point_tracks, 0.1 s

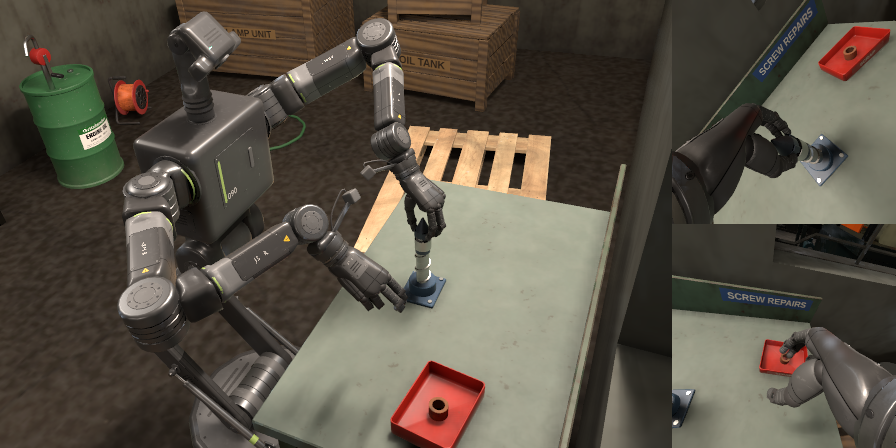R 96 137 1200, 37 54 75, 68 39 -62, 60, tips 15 9 125, 23 84 125, 7 84 125, -10 40 66, -21 40 59. L 203 15 1432, 8 80 60, -71 -38 59, 28, tips 17 -25 124, 24 -70 125, 7 -68 125, -10 -42 56, -22 -41 51. Base. Camera 1072, -8 -80 -59
0: (363.5, 262.7, 1.109)
1: (369.3, 283.7, 1.224)
2: (399.2, 302.5, 1.175)
3: (0.015, 0.009, 0.125)
4: (0.023, 0.084, 0.125)
5: (0.007, 0.084, 0.125)
6: (-0.010, 0.040, 0.066)
7: (-0.021, 0.040, 0.059)
10: (422.1, 186.7, 1.361)
11: (413.6, 225.4, 1.447)
12: (430.0, 233.2, 1.418)
13: (0.017, -0.025, 0.124)
14: (0.024, -0.070, 0.125)
15: (0.007, -0.068, 0.125)
16: (-0.010, -0.042, 0.056)
17: (-0.022, -0.041, 0.051)
base: (0.000, 0.000, 0.000)

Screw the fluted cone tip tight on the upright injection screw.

0: (363.5, 262.6, 1.109)
1: (369.3, 283.7, 1.224)
2: (399.1, 302.4, 1.175)
3: (0.015, 0.010, 0.125)
6: (-0.010, 0.040, 0.065)
7: (-0.022, 0.040, 0.058)
10: (422.7, 186.3, 1.362)
11: (418.1, 225.2, 1.446)
12: (426.6, 232.5, 1.421)
13: (0.015, -0.046, 0.118)
14: (0.023, -0.059, 0.123)
15: (0.006, -0.058, 0.122)
16: (-0.011, -0.042, 0.056)
17: (-0.021, -0.041, 0.051)
